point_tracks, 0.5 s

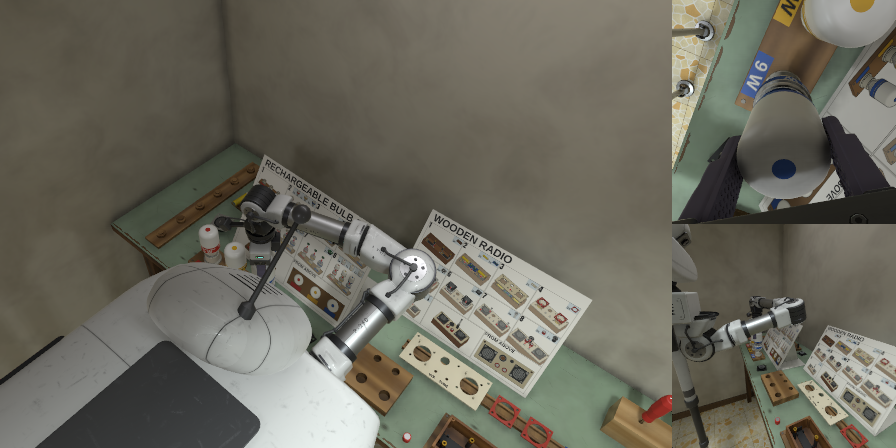R -182 104 1288, -7 67 74, -3 -74 67, 57. Base. Camera 1199, 7 -67 -74
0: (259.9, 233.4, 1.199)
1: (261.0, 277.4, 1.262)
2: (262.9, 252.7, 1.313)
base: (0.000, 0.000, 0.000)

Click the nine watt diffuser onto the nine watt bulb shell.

0: (260.1, 243.3, 1.223)
1: (261.0, 284.4, 1.289)
2: (262.8, 263.0, 1.334)
